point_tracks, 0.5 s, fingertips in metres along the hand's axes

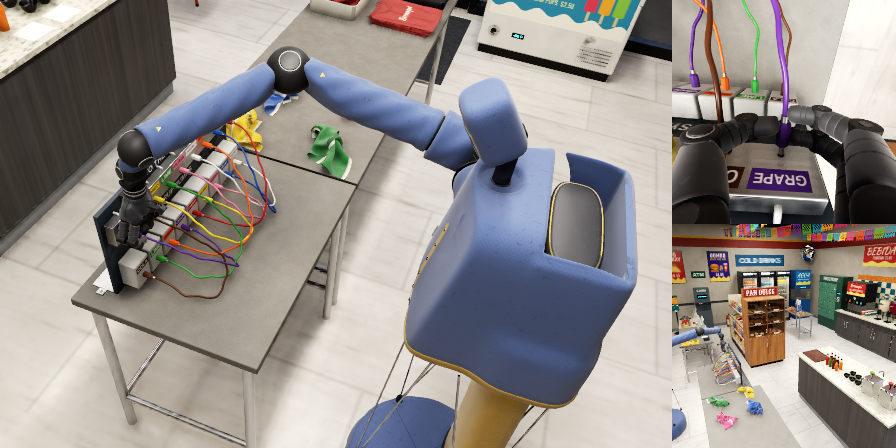R -553 39 1770, -13 69 71, -31 65 -69, 8, tips 0 -16 157, 15 12 159, -15 16 160. Base. Camera 1547, 8 -70 -71
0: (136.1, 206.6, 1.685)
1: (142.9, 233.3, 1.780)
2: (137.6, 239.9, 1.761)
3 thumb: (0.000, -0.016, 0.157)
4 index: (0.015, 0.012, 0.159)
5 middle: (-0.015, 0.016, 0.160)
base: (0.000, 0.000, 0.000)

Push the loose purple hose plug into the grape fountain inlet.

0: (134.5, 205.9, 1.686)
1: (140.5, 233.5, 1.779)
2: (136.8, 238.2, 1.765)
3 thumb: (0.000, 0.005, 0.142)
4 index: (0.015, -0.006, 0.148)
5 middle: (-0.015, -0.005, 0.147)
